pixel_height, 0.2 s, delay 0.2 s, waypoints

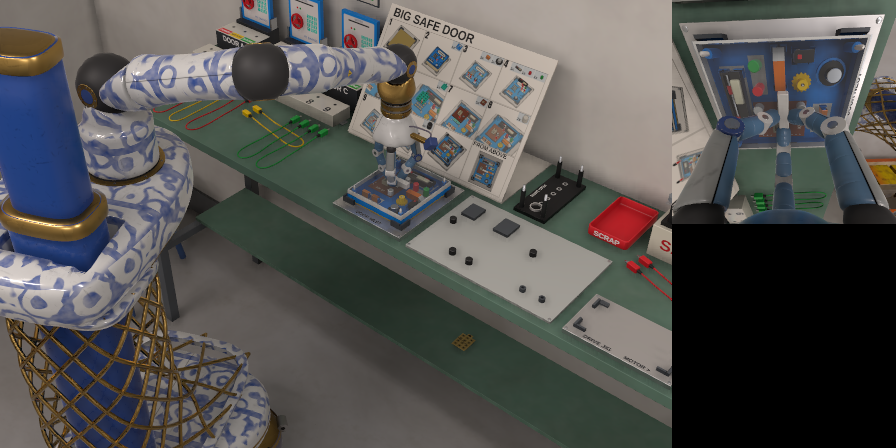R 101 1014 1467, 0 100 -1, -96 0 -26, 11, tips 0 -14 146, 12 6 146, -12 6 146. Base. Camera 1061, -1 61 79, 100 2 0

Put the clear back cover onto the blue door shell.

R393175048500499500502t500498500i501501500m498501500 B500500500
